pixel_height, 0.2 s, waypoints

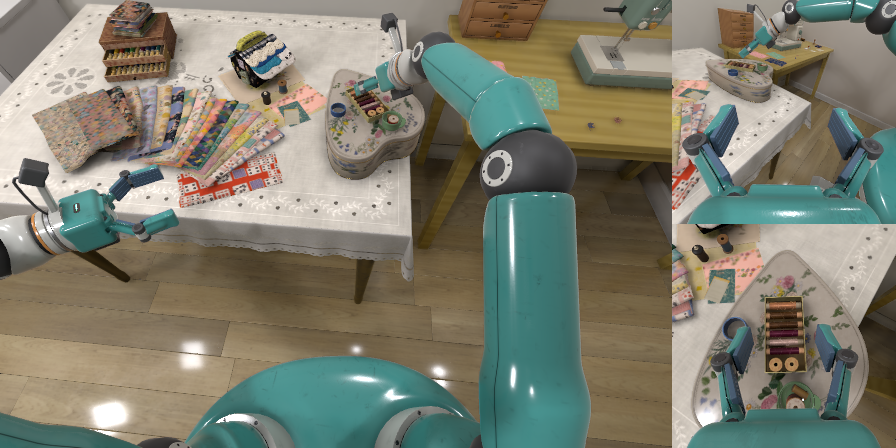R 88 487 667, -33 69 64, 89 0 46, 69. L -254 400 292, 87 7 49, 50 -12 -86, 96. Camera 637, 0 86 51, 100 0 0

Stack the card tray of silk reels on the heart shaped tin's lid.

R380080175500500500527 L167191237
